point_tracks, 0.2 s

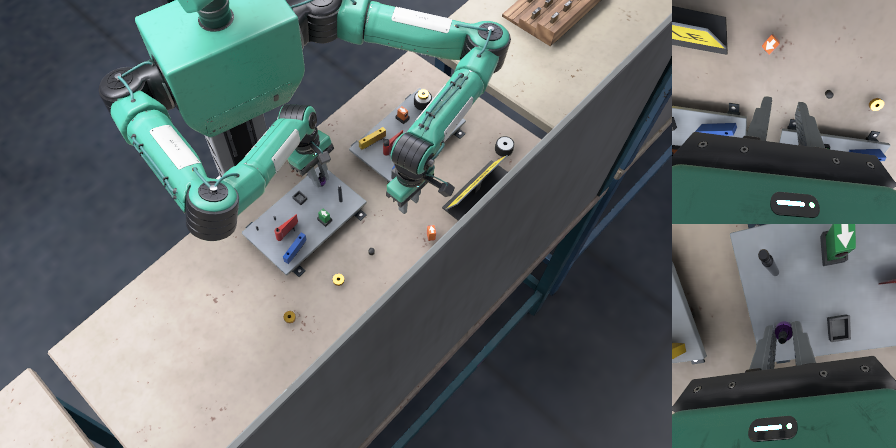R -40 -118 1774, 24 61 75, -71 64 -30, 21. L 172 -50 1626, 6 47 88, -71 64 -30, 30. Camera 2420, -6 -48 -88
0: (306.7, 144.8, 1.684)
1: (325.1, 172.4, 1.780)
2: (313.9, 182.2, 1.768)
10: (409.8, 174.9, 1.520)
11: (400.6, 208.6, 1.618)
12: (414.9, 195.4, 1.633)

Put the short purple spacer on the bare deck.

0: (306.7, 145.2, 1.686)
1: (324.5, 173.1, 1.782)
2: (314.4, 181.9, 1.771)
10: (409.7, 174.8, 1.520)
11: (400.5, 208.5, 1.618)
12: (414.9, 195.3, 1.633)
